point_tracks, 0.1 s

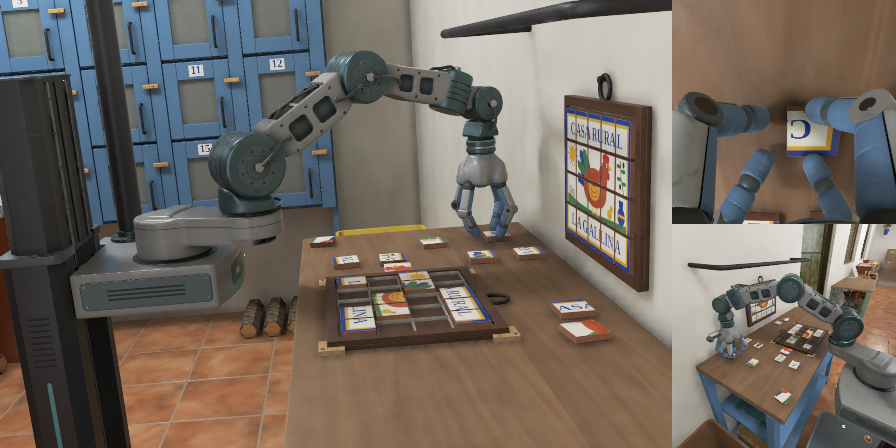R 312 8 1546, 8 97 22, 70 11 -71, 50, tips 0 -30 155, 39 0 158, 0 39 158, -27 0 154. Base. Camera 1224, -8 -97 -22
0: (480.8, 170.6, 1.519)
1: (468.8, 224.8, 1.570)
2: (496.8, 228.5, 1.521)
3: (0.000, -0.030, 0.155)
4: (0.039, 0.000, 0.158)
5: (0.000, 0.039, 0.158)
6: (-0.027, 0.000, 0.154)
base: (0.000, 0.000, 0.000)

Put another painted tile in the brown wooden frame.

0: (480.8, 169.7, 1.518)
1: (467.9, 223.9, 1.572)
2: (497.7, 227.8, 1.519)
3: (0.000, -0.039, 0.157)
4: (0.039, 0.000, 0.157)
5: (0.000, 0.038, 0.157)
6: (-0.039, 0.000, 0.157)
